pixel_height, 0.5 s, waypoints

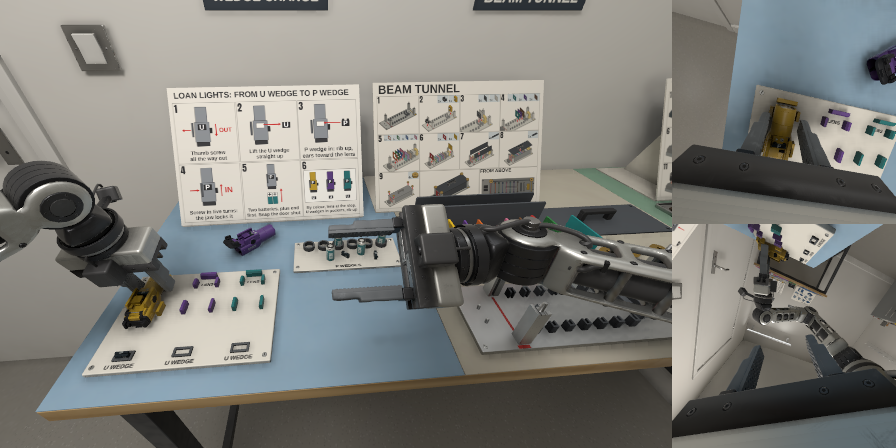R 5 223 231, -100 0 -8, 7 57 -82, 60. L -306 364 323, 4 97 24, 100 -6 8, 40. Base. Camera 396, 0 59 80, 100 0 0

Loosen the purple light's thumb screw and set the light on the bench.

R340261173 L171245085500502500500 B500500500
